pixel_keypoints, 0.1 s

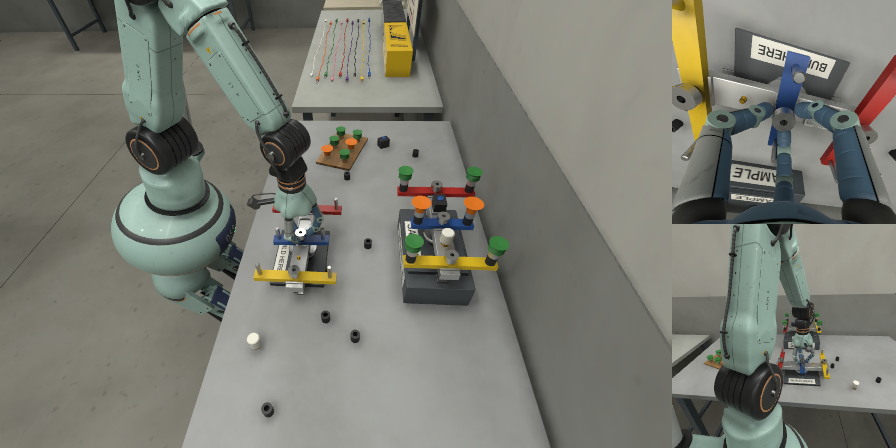R -87 21 839, 4 69 72, 33 -69 64, 29, tips 0 -23 147, 20 11 147, -19 11 147. Base. Camera 723, -3 -69 -73

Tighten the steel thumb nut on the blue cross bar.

R458456500465521502462502498t500501500i500500500m500500500 B500500500
